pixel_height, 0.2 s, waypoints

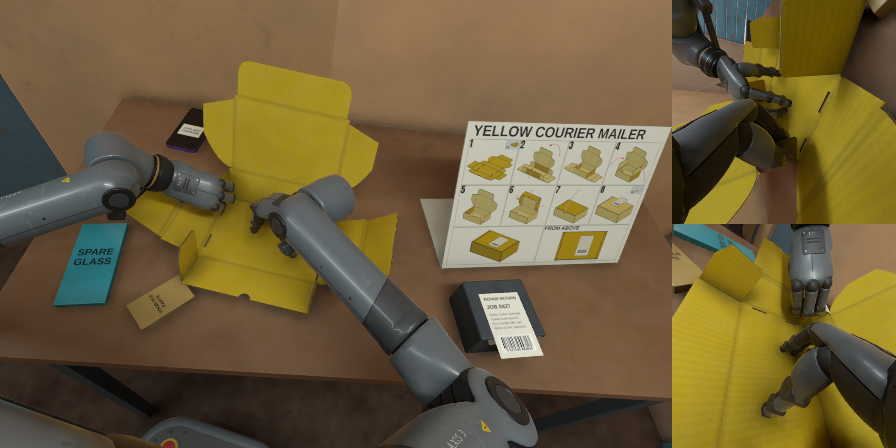R -58 636 431, -1 100 1, -77 -2 63, 84, tips 16 -4 124, 28 94 127, 6 99 124, -17 100 121. L -180 612 500, 17 80 58, -96 -1 29, 0, tips 14 -38 123, 24 -51 125, 6 -51 123, -13 -50 121. Base. Camera 654, 9 80 60, 99 -11 0

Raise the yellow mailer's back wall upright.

R274238012499500500496t500502501i500503499m500499500r500500500 L217202032496499501500t511462479i498523487m500507497r500507497 B500500500
